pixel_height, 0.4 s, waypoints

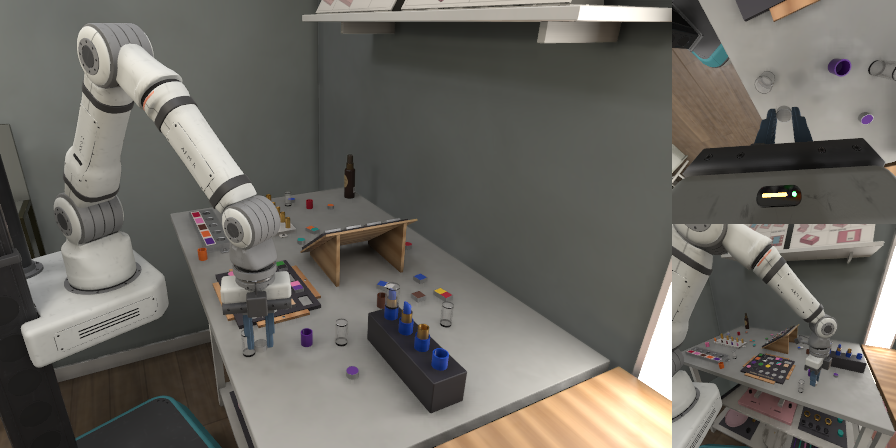R -129 505 649, 0 100 0, 98 0 18, 22. Base. Camera 567, 0 40 92, 100 -1 0

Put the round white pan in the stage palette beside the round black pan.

R253305099500500500496 B500500500
